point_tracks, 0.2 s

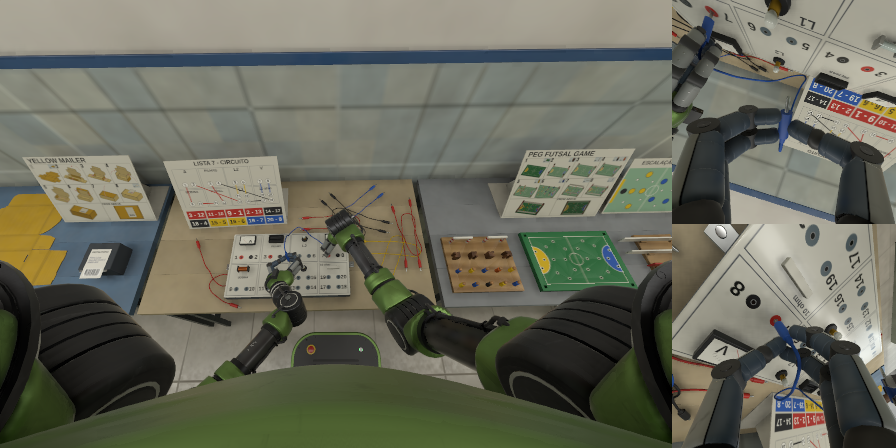R -32 97 995, -37 59 72, -51 52 -68, 0, tips 0 -6 143, 12 14 148, -12 1 143. L -169 113 915, 10 -60 80, -97 13 21, 6, tips 0 12 129, 12 -11 130, -12 -11 130. Base. Head 0 62. Camera 1005, 0 -47 -88
0: (338.5, 230.5, 0.909)
1: (328.1, 246.7, 1.002)
2: (325.3, 249.7, 0.988)
3: (0.000, -0.006, 0.143)
4: (0.012, 0.014, 0.148)
5: (-0.012, 0.001, 0.143)
10: (278.0, 281.1, 0.820)
11: (283.8, 255.3, 0.918)
12: (290.7, 254.5, 0.913)
13: (0.000, 0.012, 0.129)
14: (0.012, -0.011, 0.130)
15: (-0.012, -0.011, 0.130)
base: (0.000, 0.000, 0.000)
head: (0.000, 1.082)

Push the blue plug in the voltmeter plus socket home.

0: (338.9, 232.2, 0.921)
1: (328.6, 248.0, 1.015)
2: (325.9, 251.0, 1.001)
3: (0.000, 0.006, 0.137)
4: (0.012, -0.004, 0.141)
5: (-0.012, -0.003, 0.141)
10: (278.0, 281.1, 0.820)
11: (284.6, 255.2, 0.918)
12: (289.8, 254.6, 0.913)
13: (0.000, 0.008, 0.125)
14: (0.012, -0.007, 0.128)
15: (-0.012, -0.007, 0.128)
